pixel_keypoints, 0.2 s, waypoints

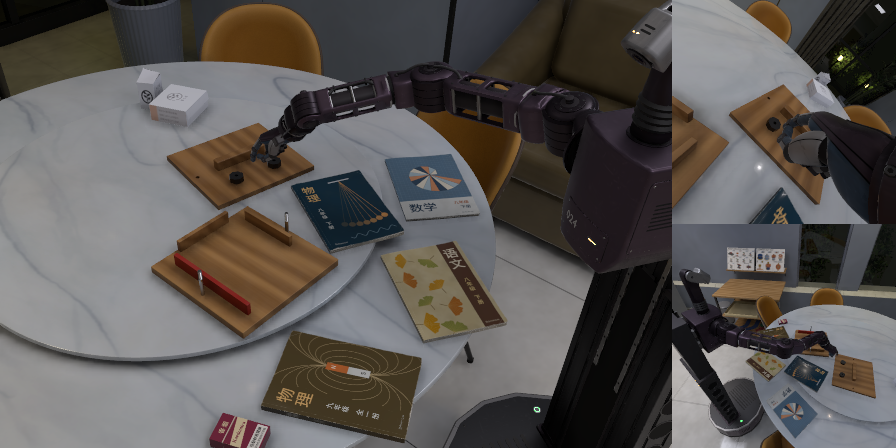R -146 -133 1601, -4 80 60, -73 -44 53, 0, tips 28 65 80, 24 92 102, 4 34 54, -8 31 49, -19 31 46. Base. Camera 1020, 2 -77 -63

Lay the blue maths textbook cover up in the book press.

R436342499t500501500i500500500m500500500r500500500l500500500 B478556504
